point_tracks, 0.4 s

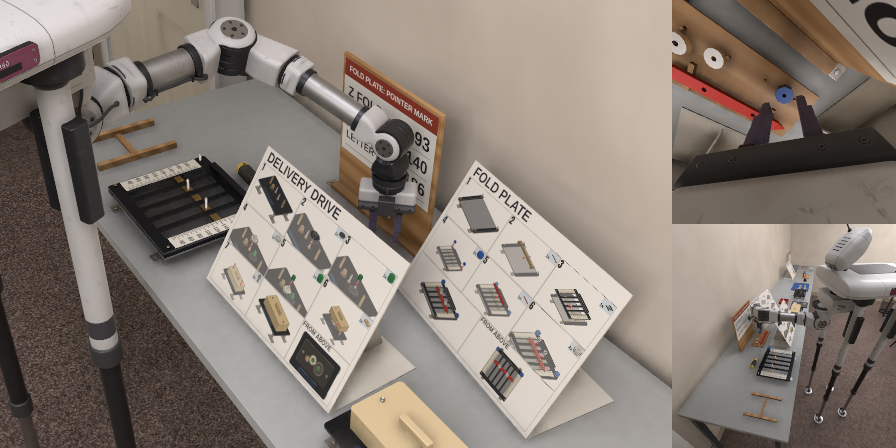R 98 21 1739, -4 80 60, 99 10 -7, 35. Base. Camera 1909, 3 -80 -60
0: (387.5, 184.8, 1.667)
1: (369.6, 232.0, 1.741)
2: (396.5, 234.8, 1.737)
base: (0.000, 0.000, 0.000)

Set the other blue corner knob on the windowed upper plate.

0: (386.4, 198.4, 1.688)
1: (369.2, 244.5, 1.763)
2: (395.7, 247.5, 1.758)
